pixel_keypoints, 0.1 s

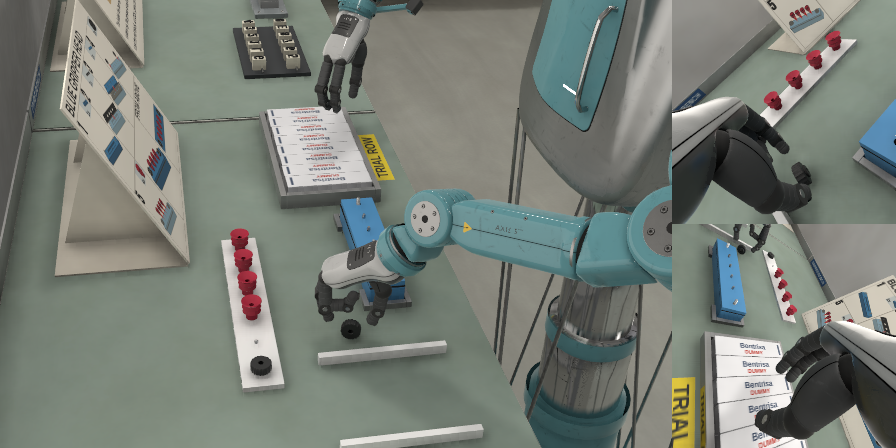R 12 -213 1577, -3 84 54, -53 45 -72, 46, tips 15 16 124, 21 77 125, 4 77 125. L 19 119 1232, -1 74 67, 100 7 -7, 26, tips 15 -18 124, 15 -75 126, 6 -44 74. Base. Camera 805, 3 -84 -54

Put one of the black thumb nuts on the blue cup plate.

R509209500517299501495322499t500500500i500500499m500500500 L513556485532638497494634497t500501500i500500500m500500500
